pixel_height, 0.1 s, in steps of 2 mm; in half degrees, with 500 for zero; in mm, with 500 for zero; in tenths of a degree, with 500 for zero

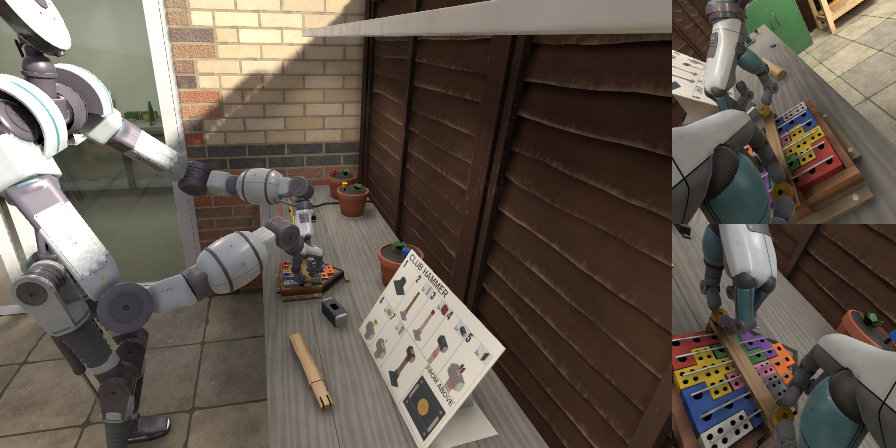R -82 740 1142, -1 100 1, 74 0 67, 7, tips 24 38 133, 27 77 135, 9 55 82. L -114 742 1315, 1 100 1, -23 -1 97, 8, tips 25 -37 133, 27 -76 136, 9 -55 79. Base. Camera 1571, 1 42 91, 100 -2 0

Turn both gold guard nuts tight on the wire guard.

R307279415499554499493t501505498i501493497m500501498 L302254414500554501492t500494498i501506498m500500499 B500500500
